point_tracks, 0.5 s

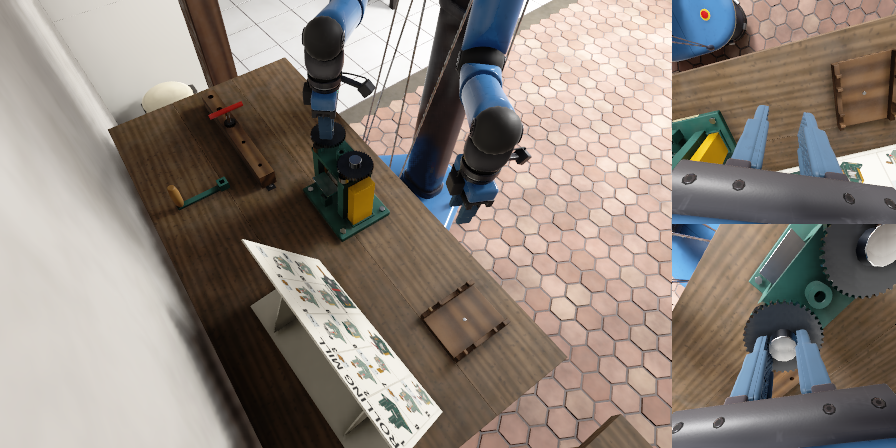R -21 -220 926, 1 53 85, -9 84 -53, 27. L 255 -29 827, 1 53 85, 15 84 -53, 33. Base. Camera 880, -1 -53 -85
0: (324.2, 84.2, 0.824)
1: (326.9, 119.9, 0.939)
2: (324.7, 134.7, 0.914)
10: (476.3, 171.4, 0.725)
11: (463.7, 219.5, 0.813)
12: (455.7, 198.4, 0.841)
base: (0.000, 0.000, 0.000)

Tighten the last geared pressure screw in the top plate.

0: (325.8, 84.1, 0.825)
1: (339.6, 123.6, 0.932)
2: (315.9, 130.4, 0.922)
10: (477.0, 171.0, 0.725)
11: (464.3, 219.1, 0.813)
12: (456.3, 198.3, 0.840)
